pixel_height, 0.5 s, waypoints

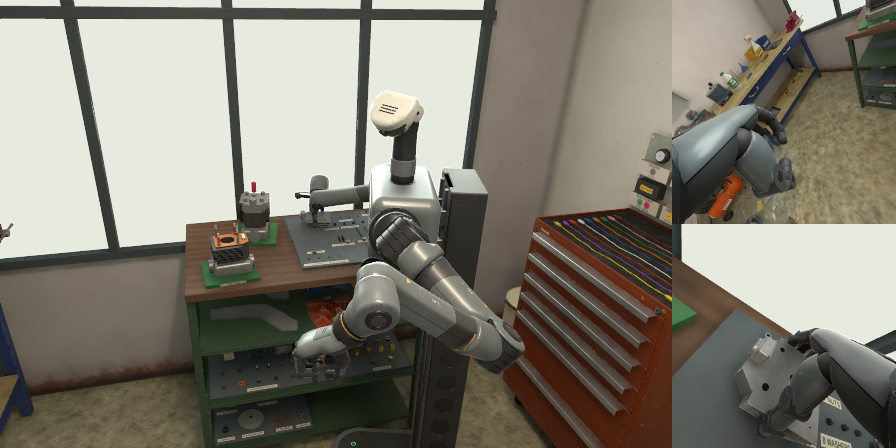R -75 917 1983, 2 100 0, -8 0 100, 96, tips 18 -14 121, 30 113 119, 6 112 122, -19 112 119. L -20 671 741, 0 100 0, 97 0 -25, 10, tips 18 -28 107, 26 -65 109, 6 -44 75, -13 -40 67. Camera 957, 1 43 90, 100 -2 0

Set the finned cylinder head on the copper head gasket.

R313195146501498501498t498527503i500483505m500487502r500492503 L318377284500500500501t500500500i500500500m500500500r500500500
